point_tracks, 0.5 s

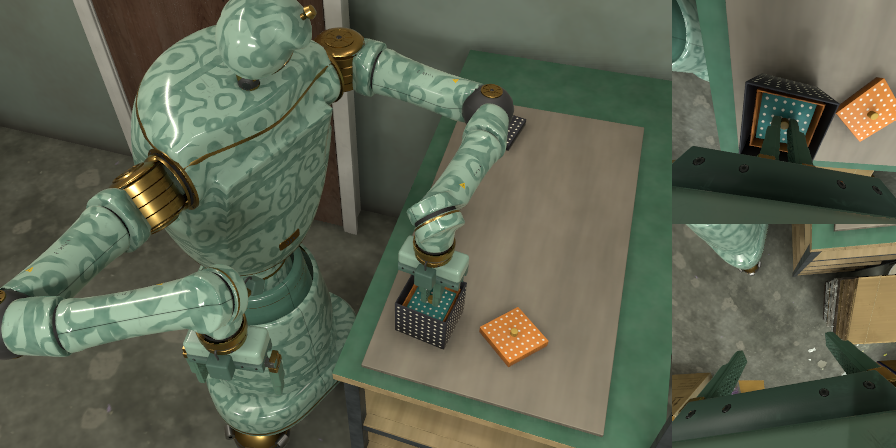R -144 234 1057, 7 66 74, 98 11 -19, 110. L 171 131 1263, 7 68 73, 88 31 -36, 11. Camera 1121, -7 -67 -74
0: (223.9, 334.8, 0.968)
1: (198.7, 371.9, 1.069)
2: (280.7, 384.7, 1.044)
10: (432.6, 252.4, 1.175)
11: (438.3, 298.7, 1.257)
12: (422.3, 292.7, 1.269)

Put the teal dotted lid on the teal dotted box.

0: (224.0, 334.8, 0.967)
1: (198.8, 372.0, 1.069)
2: (280.8, 384.8, 1.044)
10: (432.9, 252.6, 1.174)
11: (441.8, 300.0, 1.254)
12: (418.6, 291.4, 1.270)
